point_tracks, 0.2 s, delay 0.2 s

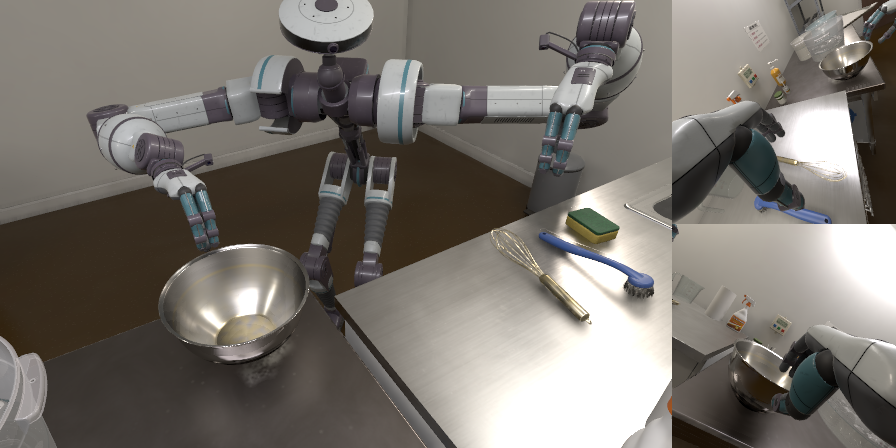R -254 32 866, 33 94 -2, 36 -15 -92, 42, tips 21 27 153, 30 89 155, 6 89 154. L 423 -136 853, -2 87 50, 49 -43 76, 102, tips 22 3 153, 30 -118 155, 6 -119 154. Camera 616, -4 -83 -56
0: (185.8, 181.8, 0.869)
1: (204.3, 241.0, 0.895)
2: (207.1, 237.4, 0.838)
3: (0.021, 0.027, 0.153)
4: (0.030, 0.089, 0.155)
5: (0.006, 0.089, 0.154)
10: (570.9, 90.0, 0.793)
11: (556.8, 143.9, 0.899)
12: (549.4, 163.2, 0.807)
13: (0.022, 0.003, 0.153)
14: (0.030, -0.118, 0.155)
15: (0.006, -0.119, 0.154)

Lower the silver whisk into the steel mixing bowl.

0: (164.1, 157.5, 0.902)
1: (182.3, 216.2, 0.941)
2: (184.3, 208.8, 0.859)
3: (0.021, 0.013, 0.153)
4: (0.030, 0.103, 0.155)
5: (0.006, 0.103, 0.154)
10: (583.2, 128.9, 0.781)
11: (570.7, 184.5, 0.868)
12: (552.2, 196.3, 0.812)
13: (0.022, -0.015, 0.153)
14: (0.030, -0.101, 0.155)
15: (0.006, -0.101, 0.154)
